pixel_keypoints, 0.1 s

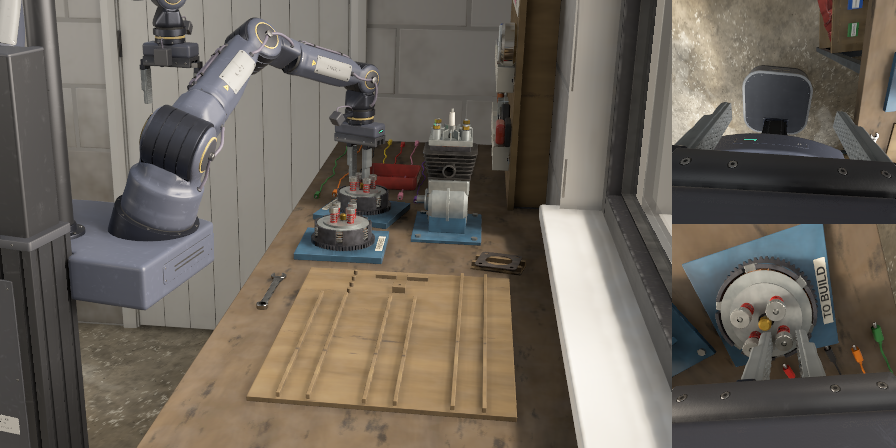R 54 -119 2198, 0 95 32, -84 -18 52, 25. L -348 -266 2014, 0 95 31, 94 11 -31, 110. Base. Camera 668, 0 -95 -31

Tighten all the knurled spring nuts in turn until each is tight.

R523347500531425499513420501 L335229500365316500311311500 B500500500
